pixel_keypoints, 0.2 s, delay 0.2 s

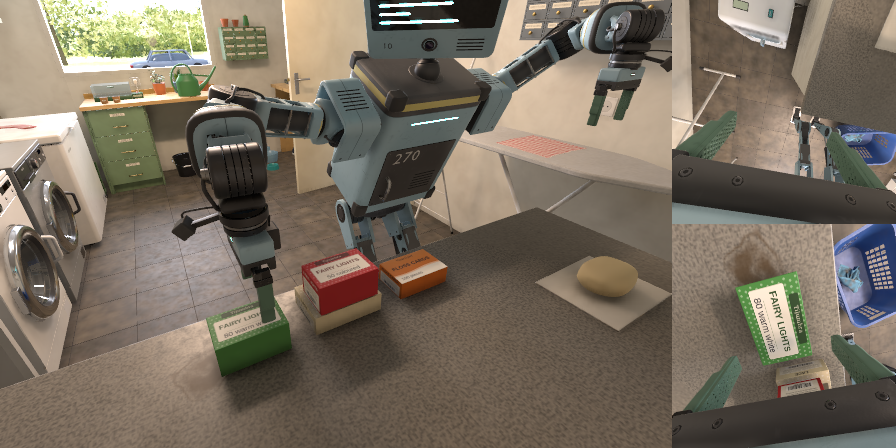R -129 110 568, 2 87 48, -46 -42 78, 110. L 708 -277 907, 2 88 48, -88 24 -40, 110. Camera 1376, -2 -88 -48

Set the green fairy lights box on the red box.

R398522497420656496401583497 L784266500
